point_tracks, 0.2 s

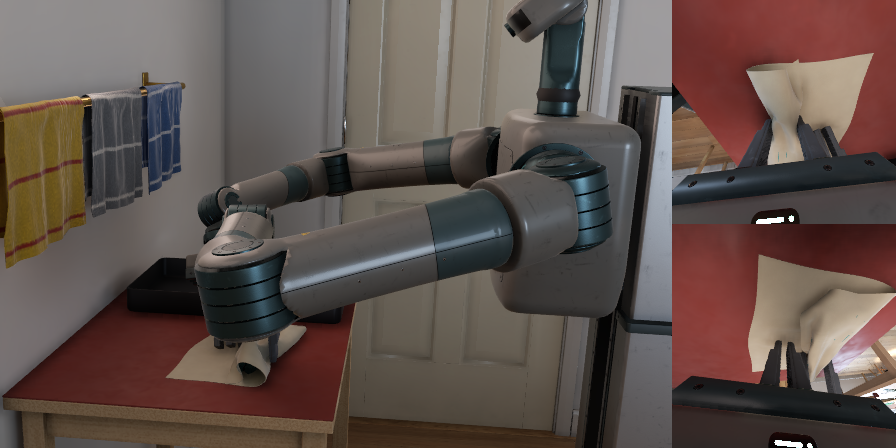R -200 209 1352, 8 93 -36, 98 -14 -15, 10. L -134 222 1310, 0 84 55, -99 -6 10, 41. Base. Camera 539, 3 -97 -23
0: (222.1, 276.0, 1.396)
1: (215.8, 340.8, 1.355)
2: (231.8, 338.8, 1.350)
10: (253.2, 296.6, 1.244)
11: (240.2, 349.4, 1.313)
12: (275.1, 352.1, 1.307)
base: (0.000, 0.000, 0.000)

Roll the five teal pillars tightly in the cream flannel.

0: (219.2, 276.4, 1.396)
1: (212.8, 341.2, 1.355)
2: (228.9, 339.1, 1.350)
10: (253.1, 296.5, 1.244)
11: (240.1, 349.4, 1.313)
12: (274.9, 352.1, 1.307)
